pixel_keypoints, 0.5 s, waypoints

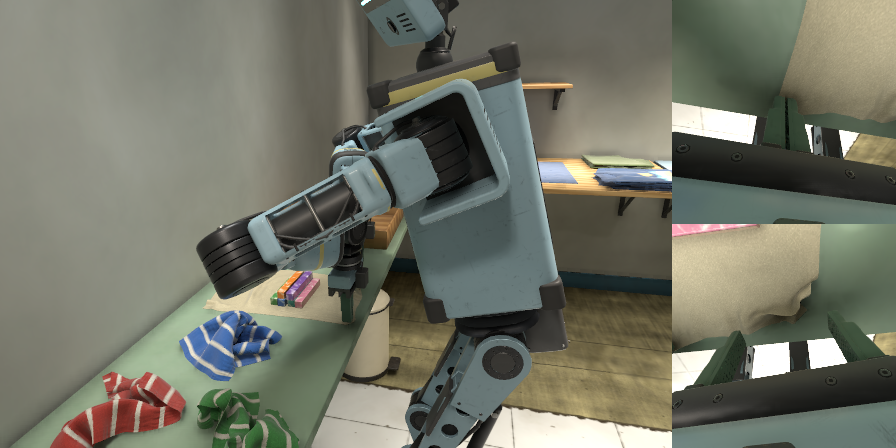R 53 104 1205, 2 95 31, 18 -31 93, 92. L 25 199 1045, 3 94 34, 29 -34 90, 1. Base. Camera 548, -3 -95 -32

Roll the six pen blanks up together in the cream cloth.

R523494502518575503529549501 L509560502512632497510637503 B500500500
